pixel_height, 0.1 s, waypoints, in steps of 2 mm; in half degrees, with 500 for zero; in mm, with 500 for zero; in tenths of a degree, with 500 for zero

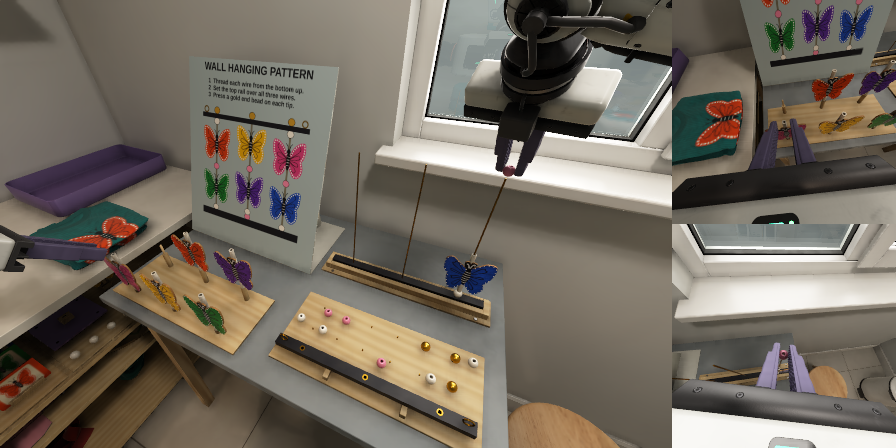R 273 183 396, 40 79 47, 77 0 -64, 16. L -482 372 401, 30 71 64, 91 0 -42, 23. Base. Camera 1249, 0 60 80, 100 0 0

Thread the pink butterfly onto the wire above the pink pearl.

R510165531499499500484 L092250438 B500500500
